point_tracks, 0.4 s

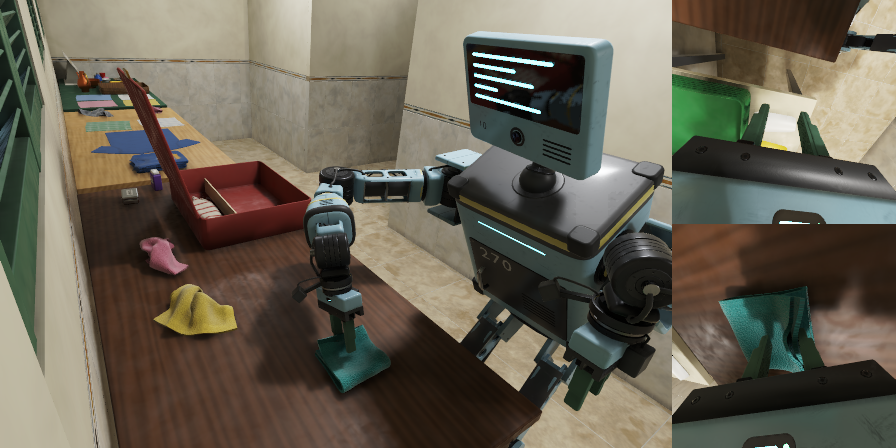R 19 258 863, 13 98 18, -53 -8 84, 36. L 354 239 565, -4 89 45, 84 -21 49, 41. Base. Camera 654, 6 -89 -45
0: (336.6, 289.5, 0.842)
1: (351.0, 346.0, 0.840)
2: (336.9, 337.3, 0.887)
10: (613.7, 325.8, 0.510)
11: (594.2, 382.1, 0.580)
12: (571.4, 399.9, 0.550)
base: (0.000, 0.000, 0.000)

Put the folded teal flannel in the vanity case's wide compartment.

0: (329.3, 270.8, 0.853)
1: (344.1, 327.5, 0.849)
2: (327.1, 317.1, 0.907)
